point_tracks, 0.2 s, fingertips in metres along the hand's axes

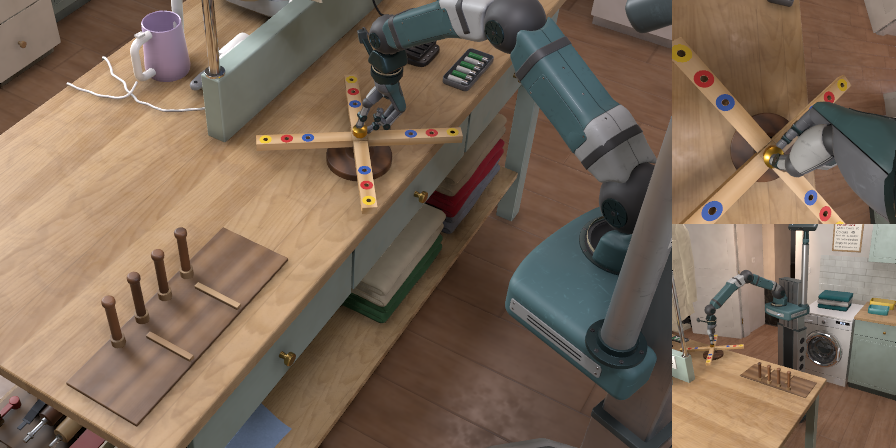R 64 -209 1995, -60 65 48, 77 31 55, 3, tips 15 34 124, 16 60 126, 6 44 70. Camera 1358, 1 -71 -71
0: (401.1, 83.8, 1.937)
1: (361.1, 122.4, 1.988)
2: (369.4, 126.4, 2.001)
3 thumb: (0.015, 0.034, 0.124)
4 index: (0.016, 0.060, 0.126)
5 middle: (0.006, 0.044, 0.070)

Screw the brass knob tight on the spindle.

0: (399.4, 98.1, 1.905)
1: (360.5, 124.1, 1.987)
2: (367.5, 130.2, 1.992)
3 thumb: (0.016, 0.037, 0.123)
4 index: (0.017, 0.054, 0.124)
